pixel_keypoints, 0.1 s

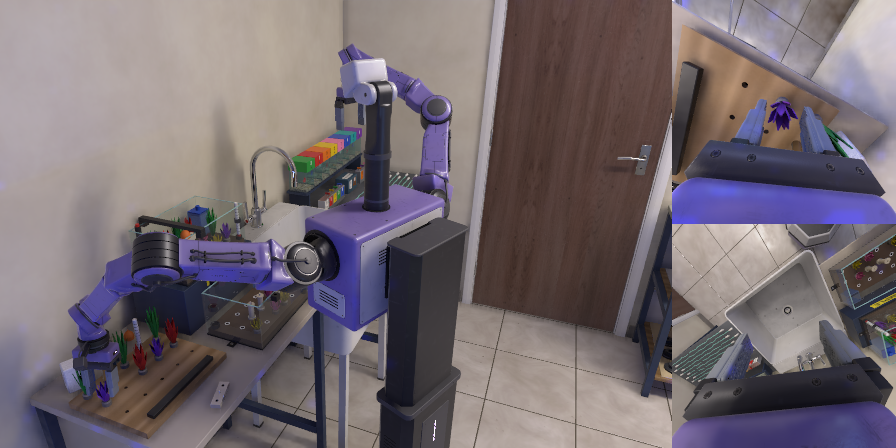R 52 -337 1692, 1 91 41, -72 29 -63, 94. L -578 409 1247, 0 95 31, -99 -3 10, 48. Base. Camera 929, -1 -91 -41

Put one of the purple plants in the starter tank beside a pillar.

R514295500 L260681500258743499278746501 B500500500
